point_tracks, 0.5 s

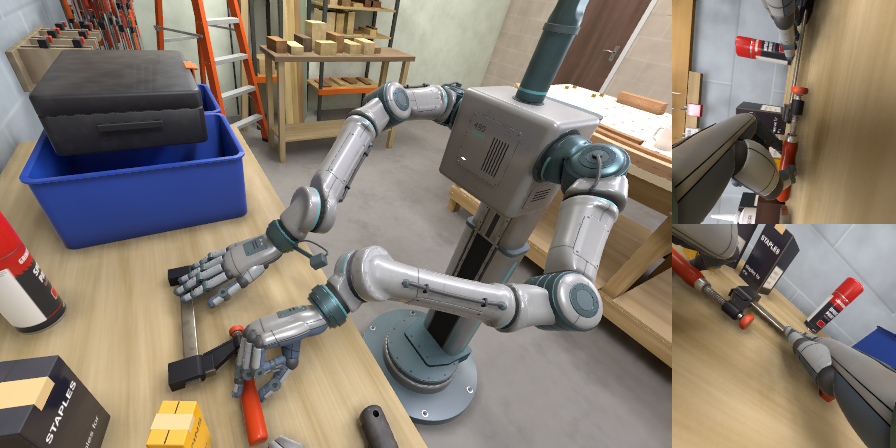R -184 140 597, -30 81 51, -86 0 -51, 27, tips 55 104 75, 27 141 91, 4 150 97, -18 142 92, -39 120 81. L -111 227 432, -28 95 -12, 92 30 25, 0, tips 16 -36 121, 15 -70 123, 7 -33 77, -8 -29 70, -17 -31 61. Camera 470, 9 -78 -61
0: (247.8, 248.2, 0.536)
1: (250.0, 295.4, 0.609)
2: (224.9, 298.3, 0.585)
3: (0.055, 0.104, 0.075)
4: (0.027, 0.141, 0.091)
5: (0.004, 0.150, 0.097)
6: (-0.018, 0.142, 0.092)
7: (-0.039, 0.120, 0.081)
10: (280.3, 303.0, 0.446)
11: (261.1, 390.4, 0.434)
12: (246.7, 387.9, 0.429)
13: (0.016, -0.036, 0.121)
14: (0.015, -0.070, 0.123)
15: (0.007, -0.033, 0.077)
16: (-0.008, -0.029, 0.070)
17: (-0.017, -0.031, 0.061)

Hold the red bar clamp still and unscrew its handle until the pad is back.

0: (246.9, 249.7, 0.539)
1: (249.7, 296.4, 0.611)
2: (226.8, 299.4, 0.590)
3: (0.055, 0.104, 0.074)
5: (0.005, 0.141, 0.105)
6: (-0.018, 0.143, 0.092)
7: (-0.040, 0.119, 0.081)
10: (268.0, 302.6, 0.435)
11: (259.0, 390.8, 0.432)
12: (244.1, 389.4, 0.428)
13: (0.022, -0.072, 0.099)
14: (0.022, -0.029, 0.106)
15: (0.007, -0.032, 0.070)
16: (-0.008, -0.028, 0.064)
17: (-0.017, -0.031, 0.058)
